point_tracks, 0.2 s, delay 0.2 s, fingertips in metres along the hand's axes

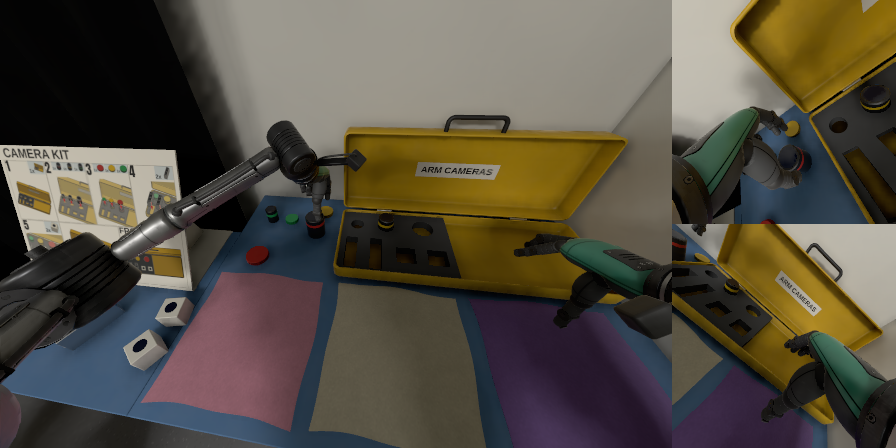R 342 98 373, 1 56 83, -3 -83 56, 96, tips 15 -12 123, 21 106 124, 4 106 125, -13 107 122, -28 104 102. L -36 -46 554, 3 72 69, -13 69 -72, 68, tips 15 -5 124, 23 -88 126, 6 -88 125, -10 -40 66, -22 -39 59. Base. Head 8 30. Camera 1207, -3 -73 -69
0: (613.7, 248.1, 0.274)
1: (561.0, 319.3, 0.340)
2: (522.8, 250.9, 0.406)
3 thumb: (0.015, -0.012, 0.123)
4 index: (0.021, 0.106, 0.124)
5 middle: (0.004, 0.106, 0.125)
6 ring: (-0.013, 0.107, 0.122)
7 little: (-0.028, 0.104, 0.102)
10: (316.5, 159.5, 0.471)
11: (317.1, 215.9, 0.522)
12: (323.5, 193.7, 0.585)
13 thumb: (0.015, -0.005, 0.124)
14 index: (0.023, -0.088, 0.126)
15 middle: (0.006, -0.088, 0.125)
16 ring: (-0.010, -0.040, 0.066)
17 little: (-0.022, -0.039, 0.059)
base: (0.000, 0.000, 0.000)
head: (0.141, 0.524)

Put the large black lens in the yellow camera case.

0: (613.6, 248.1, 0.274)
1: (561.0, 319.3, 0.340)
2: (522.7, 250.9, 0.406)
10: (308.3, 169.7, 0.491)
11: (309.8, 223.2, 0.542)
12: (316.8, 200.9, 0.605)
14 index: (0.023, -0.088, 0.125)
16 ring: (-0.010, -0.040, 0.065)
17 little: (-0.021, -0.039, 0.059)
head: (0.140, 0.525)
